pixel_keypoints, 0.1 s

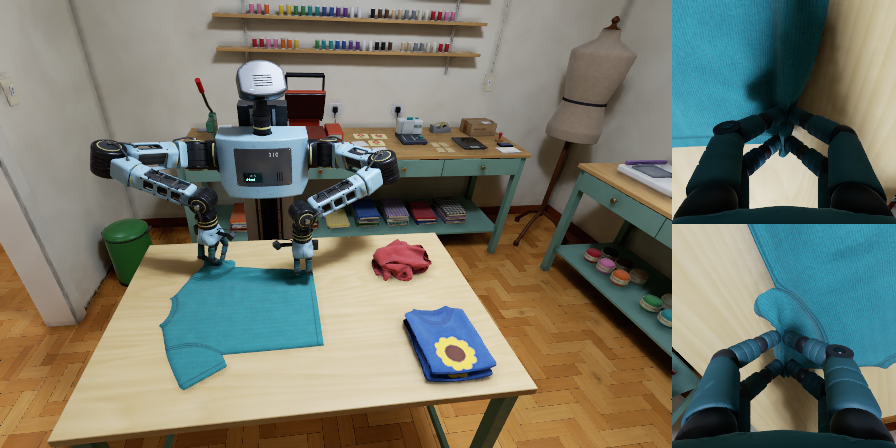R -397 116 1184, -2 83 55, -31 52 -80, 0, tips 19 -10 129, 19 6 128, -19 8 129, -19 -8 129. L -109 155 1182, -4 83 56, -13 -56 82, 0, tips 19 10 128, 19 -5 127, -19 -8 129, -19 8 128. Base. Camera 788, 4 -85 -53

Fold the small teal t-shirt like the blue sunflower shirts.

R370505469378548471377552477t500523487i500468476m500467476r500533476 L466526485466565490466572490t500479488i500529479m500533477r500468478 B500500500
